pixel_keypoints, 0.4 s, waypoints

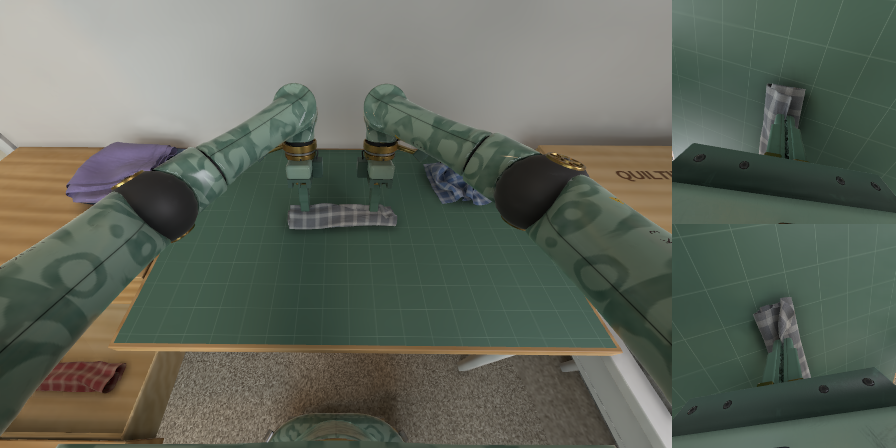R 89 -45 595, -1 81 58, 0 58 -81, 2. L -73 -45 593, 1 81 59, 0 -59 81, 2. Base. Head 0 52. Camera 1282, 0 -62 -78

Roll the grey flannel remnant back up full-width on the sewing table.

R541399520535466518537475508 L465395533469463528468472518 B500500500 E500500
